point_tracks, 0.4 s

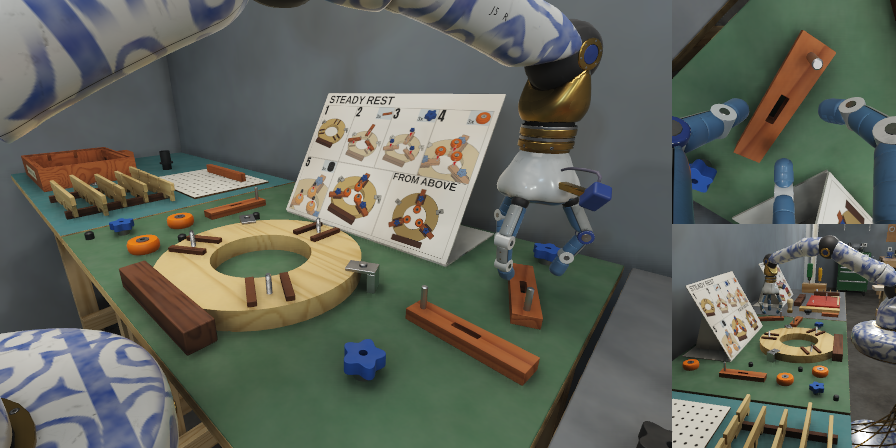R 254 49 493, 1 94 35, -93 -13 36, 63, tips 0 -40 147, 34 20 147, -34 20 147. Base. Camera 279, -1 -94 -35
0: (538.7, 171.9, 0.452)
1: (557.2, 264.2, 0.479)
2: (489.0, 254.4, 0.508)
3: (0.000, -0.040, 0.147)
4: (0.034, 0.020, 0.147)
5: (-0.034, 0.020, 0.147)
base: (0.000, 0.000, 0.000)

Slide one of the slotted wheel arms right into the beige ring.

0: (531.9, 200.1, 0.466)
1: (550.7, 288.0, 0.493)
2: (485.0, 277.5, 0.523)
5: (-0.034, 0.019, 0.147)
